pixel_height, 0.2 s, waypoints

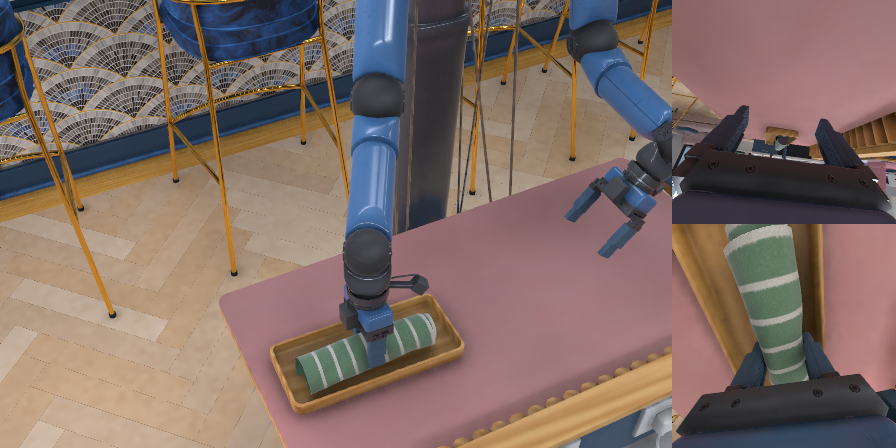R 45 1159 874, 3 100 -7, 39 -7 -92, 49. L 464 1110 1101, -59 77 -26, 40 0 -92, 94. Base. Camera 1201, -1 70 71, 100 1 0

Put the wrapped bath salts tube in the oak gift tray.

R364343035500500500491 L589231091 B500500500
